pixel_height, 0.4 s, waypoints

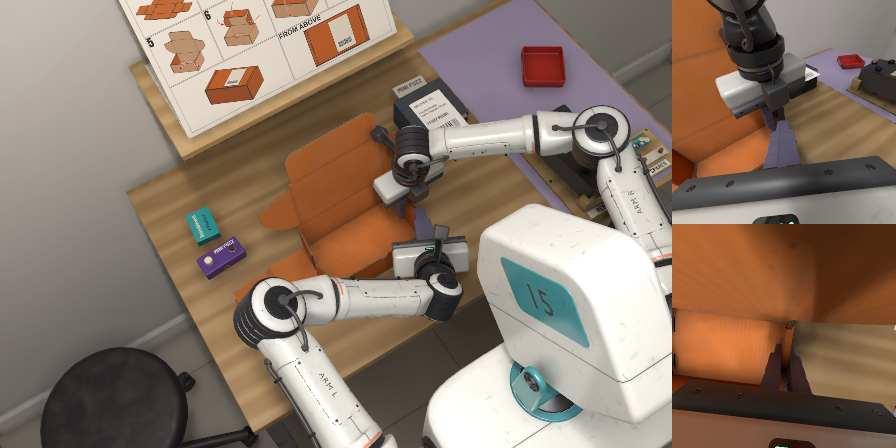R 49 1314 709, -4 100 8, 85 0 53, 9. L 77 1240 653, -6 52 85, 100 0 7, 0. Base. Camera 1341, -6 89 46, 100 7 0

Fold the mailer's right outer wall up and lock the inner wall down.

R403214002498501499491 L419223071491500499500 B500500500
